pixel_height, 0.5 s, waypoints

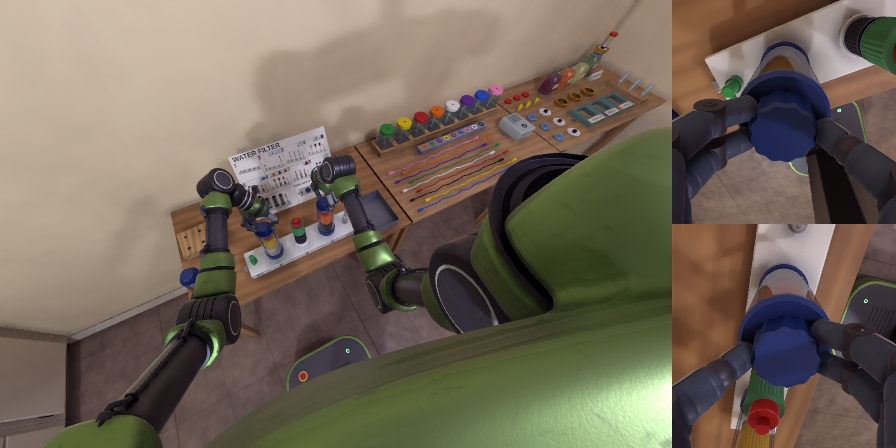R -41 760 536, 0 100 -1, 70 -1 -71, 35, tips 0 -26 144, 12 25 146, -12 26 146. L -250 758 428, -1 100 0, 100 1 1, 36, tips 0 27 145, 12 -25 146, -12 -26 146. Base. Camera 1009, 0 87 50, 100 0 0

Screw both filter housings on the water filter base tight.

R323200250502521500485t500518494i500487496m500486496 L262226251500521498485t500490498i500507499m500506499 B500500500
